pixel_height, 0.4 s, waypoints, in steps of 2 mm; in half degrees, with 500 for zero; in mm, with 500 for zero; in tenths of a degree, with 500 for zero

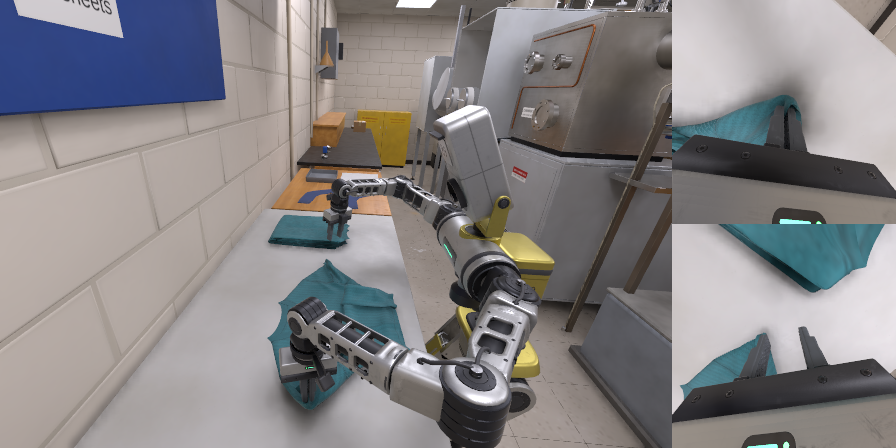R 14 543 1110, -9 99 11, 77 0 64, 41. L -38 599 448, 0 100 0, -97 0 -22, 3. Base. Camera 1501, 2 41 91, 100 -4 0

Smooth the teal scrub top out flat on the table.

R334235479 L308403439500494500497
